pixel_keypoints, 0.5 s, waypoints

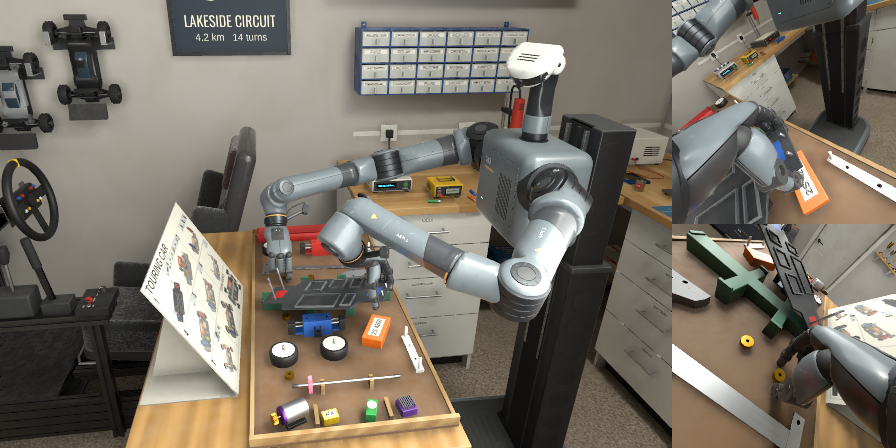R -146 141 1410, -1 91 41, 15 41 -90, 13, tips 16 26 123, 25 68 124, 6 43 75, -13 40 66. L 103 162 1153, 22 92 32, -37 38 -84, 63, tips 17 -6 123, 27 -87 124, 6 -84 124, -16 -88 121. Base. Camera 737, 1 -91 -41

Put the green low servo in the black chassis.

R463449526464502528464511523t500500500i500500500m500500500r500500501 L540521560547597567547577557t500492500i500504500m500501500r499501500 B500500500
